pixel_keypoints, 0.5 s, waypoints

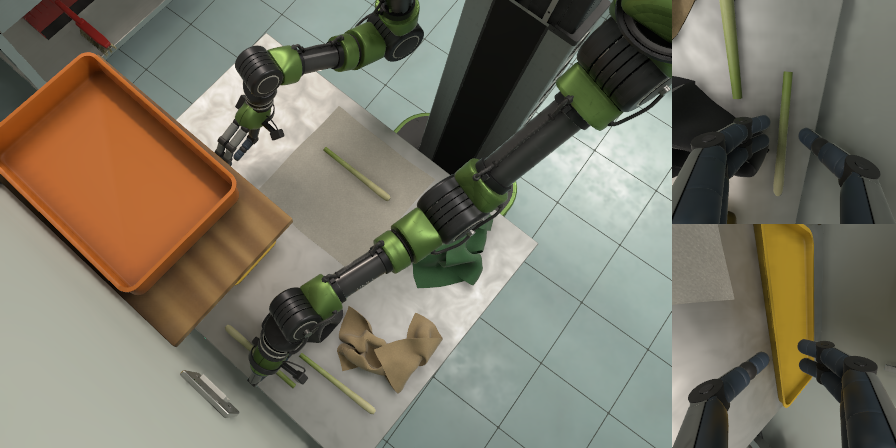R -233 -152 1324, -50 74 45, -42 25 -87, 31, tips 0 -25 146, 12 23 147, -12 24 146. L -135 295 1243, -7 38 92, -65 69 -33, 31, tips 0 25 146, 12 -23 147, -12 -23 147. Base. Camera 2141, 0 -28 -96

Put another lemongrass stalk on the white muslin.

R419332500403395502388400498t500500500i500500500m500499500 L434702519430724520443700517t500500501i500500500m500500500 B500500500
